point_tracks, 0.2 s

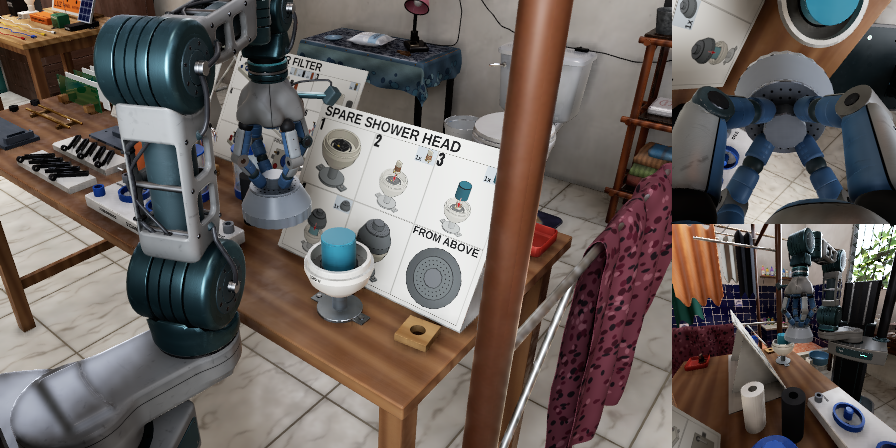R -99 -83 1005, 1 86 51, -80 32 -51, 32, tips 0 -24 156, 25 0 157, 0 28 157, -26 0 157. Base. Camera 1446, -2 -86 -51
0: (269.3, 101.7, 0.945)
1: (287.8, 167.9, 1.019)
2: (260.6, 176.7, 0.992)
3: (0.000, -0.024, 0.156)
4: (0.025, 0.000, 0.157)
5: (0.000, 0.028, 0.157)
6: (-0.026, 0.000, 0.157)
base: (0.000, 0.000, 0.000)

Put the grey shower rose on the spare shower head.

0: (297.0, 104.3, 0.918)
1: (308.4, 172.7, 0.991)
2: (292.4, 180.8, 0.966)
3: (0.000, 0.004, 0.140)
4: (-0.015, 0.000, 0.129)
5: (0.000, -0.015, 0.128)
6: (0.016, 0.000, 0.128)
